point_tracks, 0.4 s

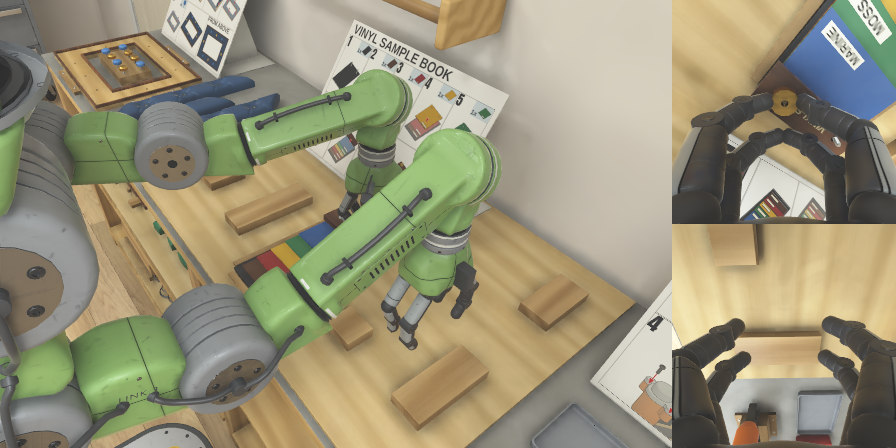R 125 130 707, -2 75 66, 80 -39 46, 71, tips 18 -43 147, 18 43 147, -18 43 146, -18 -43 146. L 61 6 913, -2 75 66, -97 -17 16, 18, tips 19 17 146, 18 -17 146, -18 -6 142, -18 5 142. Base. Camera 1447, 2 -75 -66
0: (437.6, 255.0, 0.628)
1: (400.8, 331.8, 0.687)
2: (447.4, 301.1, 0.728)
3: (0.018, -0.043, 0.147)
4: (0.018, 0.043, 0.147)
5: (-0.018, 0.043, 0.146)
6: (-0.018, -0.043, 0.146)
10: (373.7, 171.9, 0.833)
11: (358.5, 224.7, 0.916)
12: (379.2, 228.3, 0.909)
13: (0.019, 0.017, 0.146)
14: (0.018, -0.017, 0.146)
15: (-0.018, -0.006, 0.142)
16: (-0.018, 0.005, 0.142)
base: (0.000, 0.000, 0.000)

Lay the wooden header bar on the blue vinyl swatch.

0: (437.7, 255.1, 0.628)
1: (400.7, 332.0, 0.687)
2: (447.5, 301.2, 0.728)
4: (0.018, 0.044, 0.147)
10: (381.3, 177.6, 0.825)
11: (373.0, 227.6, 0.913)
12: (378.2, 235.9, 0.897)
13: (0.018, -0.003, 0.138)
14: (0.019, 0.012, 0.132)
15: (-0.018, 0.010, 0.133)
16: (-0.018, -0.010, 0.134)
